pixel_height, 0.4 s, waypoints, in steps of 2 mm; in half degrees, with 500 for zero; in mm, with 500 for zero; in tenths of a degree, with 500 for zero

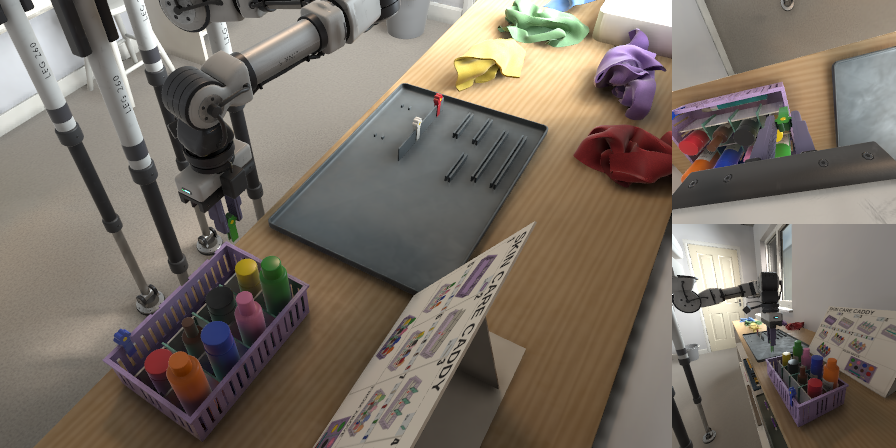R -197 622 605, 0 100 1, 55 -1 83, 21. Base. Camera 1554, -3 73 69, 100 5 0

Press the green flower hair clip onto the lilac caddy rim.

R152274464499500500479
